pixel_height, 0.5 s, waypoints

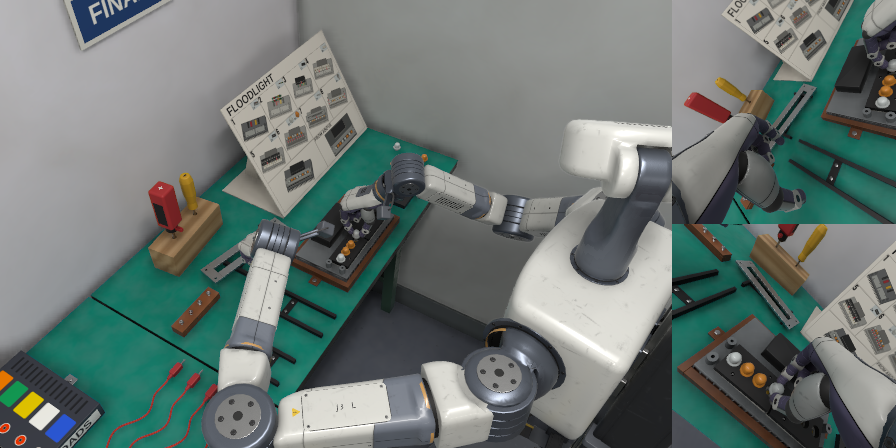R 49 995 934, 0 100 0, -93 0 36, 4, tips 15 32 125, 16 58 126, 7 43 70, -10 41 62, -21 40 56. L -130 926 756, 0 100 0, 41 0 -91, 44, tips 15 -6 124, 15 -87 125, 6 -43 75, -10 -40 66, -21 -39 59. Base. Camera 1068, 0 72 69, 100 0 0

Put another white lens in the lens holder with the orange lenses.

R355233060500500500496t500503499i500497499m500500500r500500500l501500500 L271269142500500500499t500500500i500500500m500500500r500500500l500500499
